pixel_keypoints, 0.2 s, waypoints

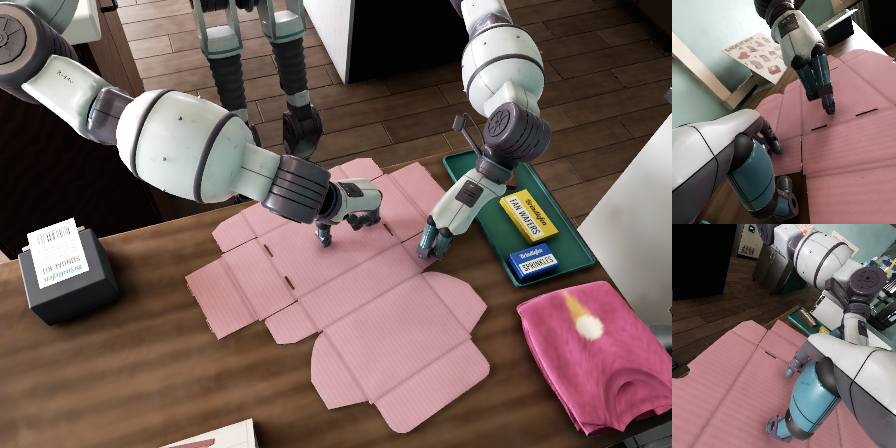R 24 8 967, -4 54 84, 86 -41 30, 48, tips 21 10 153, 21 102 155, 8 54 93. L 192 40 980, -12 62 77, 60 -58 55, 24, tips 23 -27 133, 25 -89 135, 9 -55 93. Base. Camera 835, 4 -55 -84

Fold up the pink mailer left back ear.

R515458516496523515524503513t499504500i500504501m500500500 L614475495602524498589547495t502502502i500500500m500500500 B500500500
